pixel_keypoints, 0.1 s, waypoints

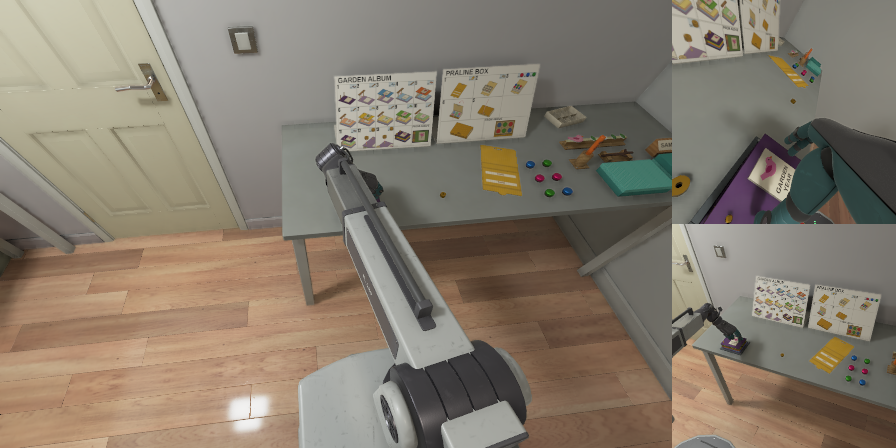R 94 -99 1035, 0 53 85, 99 -9 6, 88, tips 15 -6 122, 22 102 119, 5 91 124, -9 31 78, -18 32 70. Base. Camera 864, 0 -57 -82

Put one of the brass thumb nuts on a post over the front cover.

R529420501510458500544453501t502497500i502501500m501513499r500500499l501500500 B500500500
